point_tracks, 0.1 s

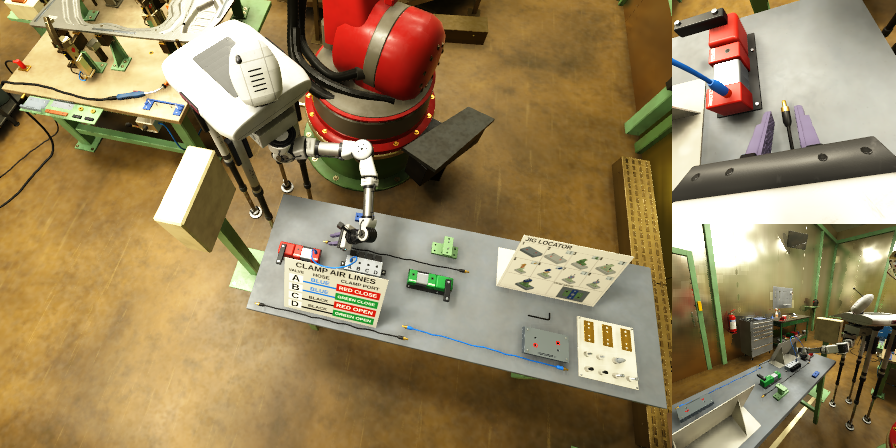R -19 75 1668, -68 13 72, 23 -90 37, 30. Base. Camera 1615, -2 -40 -92
0: (349.1, 236.2, 1.582)
1: (329.8, 243.7, 1.659)
2: (332.2, 234.0, 1.678)
base: (0.000, 0.000, 0.000)

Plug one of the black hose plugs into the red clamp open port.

0: (347.5, 238.0, 1.604)
1: (328.5, 245.3, 1.681)
2: (330.9, 235.7, 1.700)
